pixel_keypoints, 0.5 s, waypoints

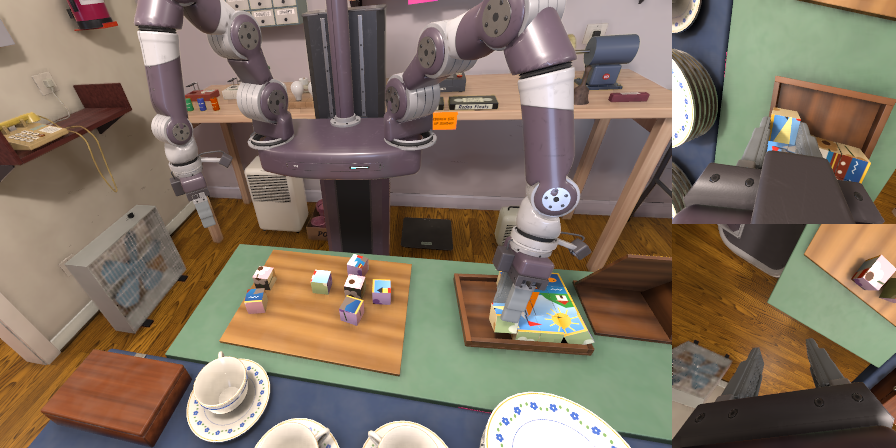R -328 -23 849, 9 80 59, 47 49 -73, 60. L 316 154 625, -11 91 40, 15 -39 91, 38. Base. Camera 1357, -9 -80 -59

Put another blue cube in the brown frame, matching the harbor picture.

R354422500 L689553519667629491669639546 B500500500
